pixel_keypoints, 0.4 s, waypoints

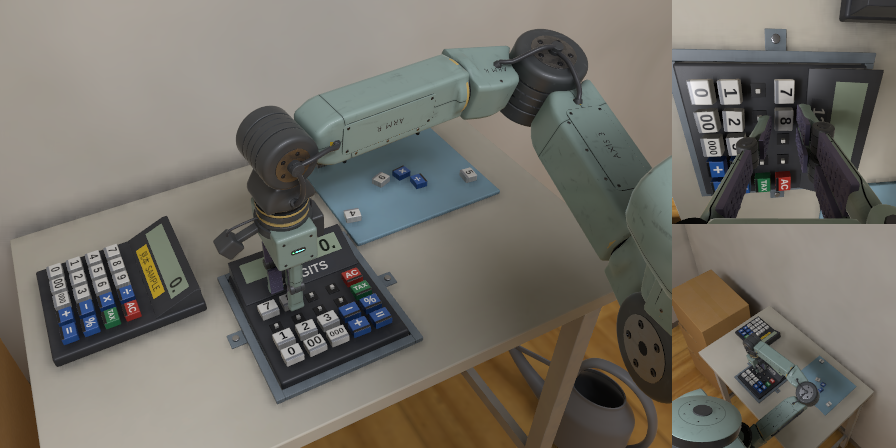R -62 87 857, 0 68 73, -45 -65 61, 27. Base. Camera 1510, -4 -74 -67

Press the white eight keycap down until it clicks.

R447504503464624486450591492 B500500500
